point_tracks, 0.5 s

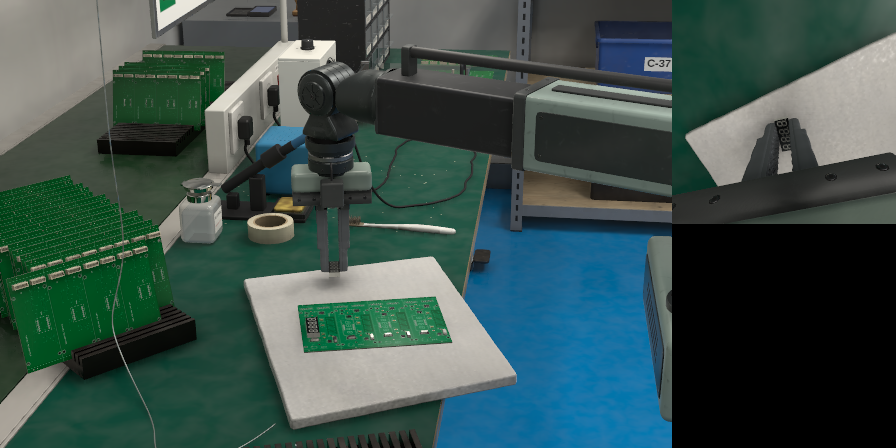R -3 54 1626, 3 93 37, 100 -3 1, 15. Camera 694, -2 -93 -37
0: (330.5, 182.6, 1.581)
1: (321.0, 260.8, 1.626)
2: (345.0, 259.9, 1.626)

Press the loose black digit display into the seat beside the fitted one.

0: (332.2, 183.6, 1.564)
1: (323.9, 262.2, 1.609)
2: (344.5, 261.5, 1.610)
